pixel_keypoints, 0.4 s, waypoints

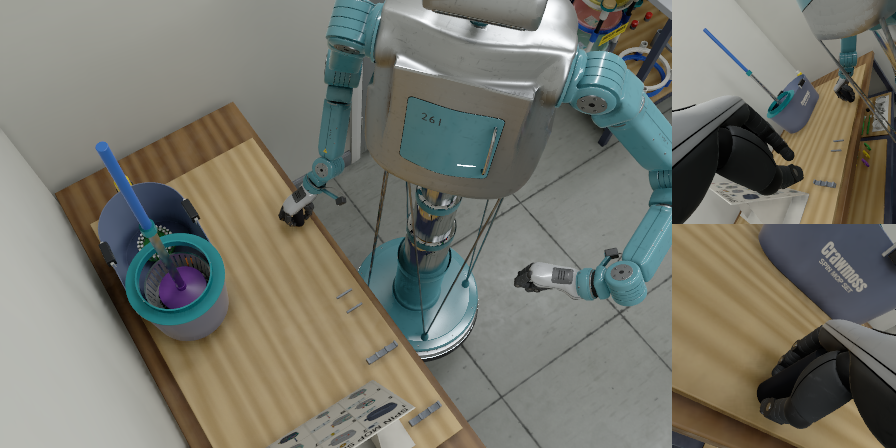R -108 -14 1968, 1 46 89, -92 35 -17, 25, tips 15 24 124, 21 64 125, 4 65 125. L 410 135 1484, -31 35 88, 92 35 18, 2, tips 15 -34 124, 16 -59 125, 6 -44 74. Base. Camera 1775, -2 -46 -89

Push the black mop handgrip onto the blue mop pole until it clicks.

R459461499467488499456494500t501511498i499492498m501497499 L719566500692594500681587500t500500500i500500500m500500500 B500500500
